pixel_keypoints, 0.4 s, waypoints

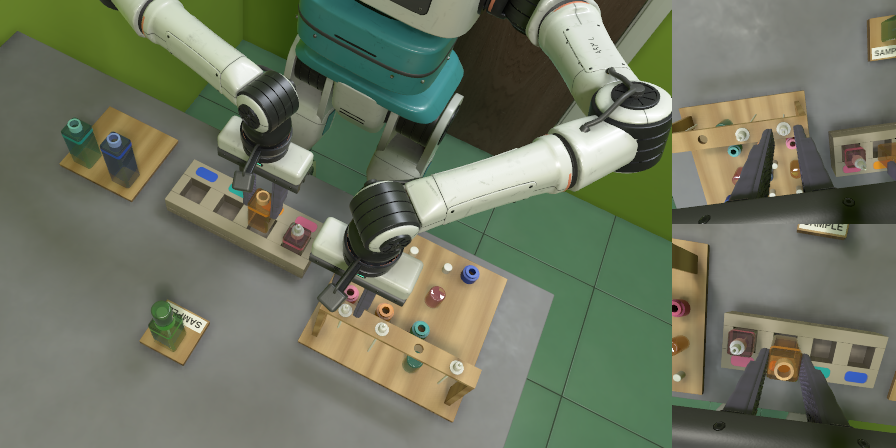R -118 -34 1011, -13 46 88, -89 -44 10, 38. L 18 109 889, -13 45 88, -89 -44 10, 26. Base. Camera 1008, 13 -46 -88

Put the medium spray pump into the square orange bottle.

R428414516440484515413463514 L523574525 B500500500
